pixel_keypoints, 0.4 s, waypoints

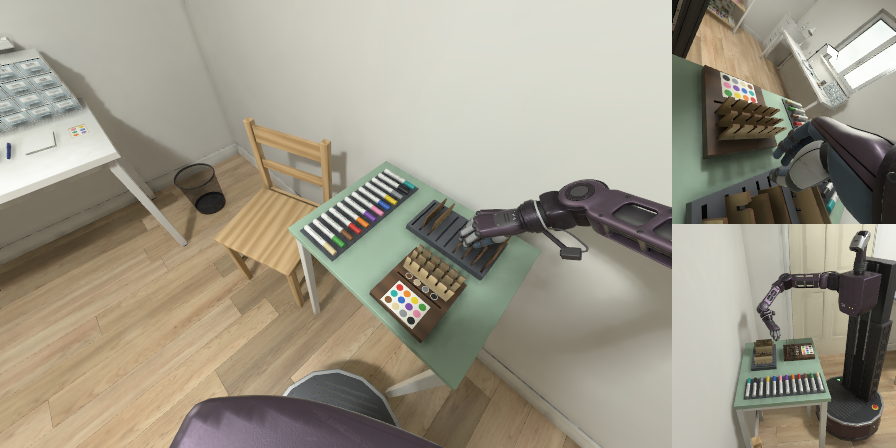R 316 47 559, -7 48 87, -99 -14 0, 11, tips 12 28 105, 20 51 105, 5 51 105, -9 34 55, -18 33 50. Base. Camera 573, 0 -61 -79

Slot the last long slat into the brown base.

R691470529664517516648505534t500500500i500500500m500500500r500501499l501500499 B500500501
